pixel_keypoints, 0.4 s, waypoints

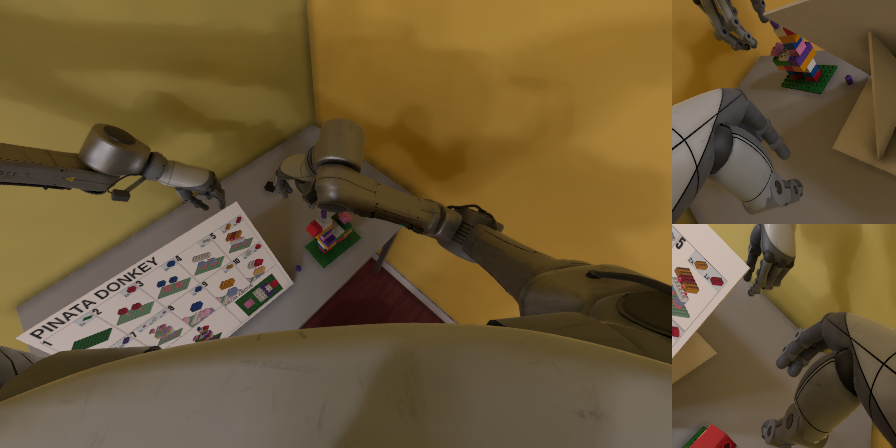R -93 -65 601, -1 50 87, -83 -48 27, 58, tips 13 14 134, 26 88 135, 7 88 135, -10 44 71. L -337 -50 660, 0 50 87, -99 14 -8, 14, tips 15 -29 134, 17 -72 136, 7 -47 80, -11 -44 71. Base. Camera 713, 0 -50 -87

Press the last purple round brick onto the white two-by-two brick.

R462450476479508478458483482t500500500i500500500m500501500r500500500 L353428500367474499383470501t500499500i500500500m500500500r500500500 B500500500
